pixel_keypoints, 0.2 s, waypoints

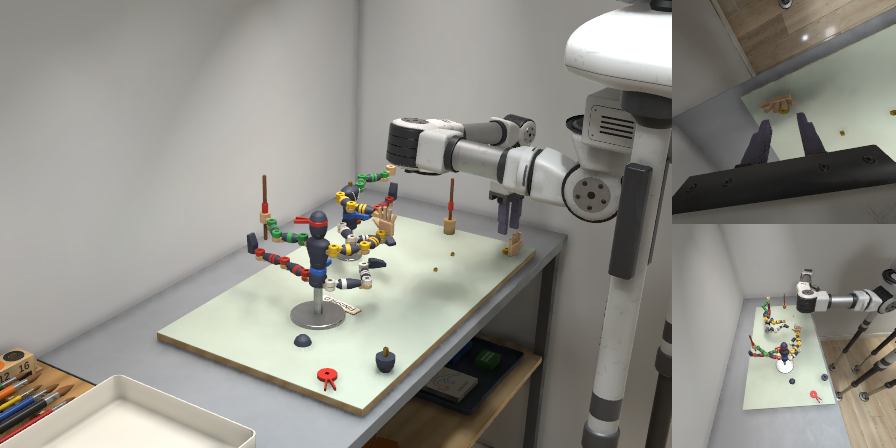R 393 4 2025, -1 92 38, -70 27 -67, 36. Base. Camera 866, 1 -92 -38

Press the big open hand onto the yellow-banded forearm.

R674446506676515505662524505 B500500500
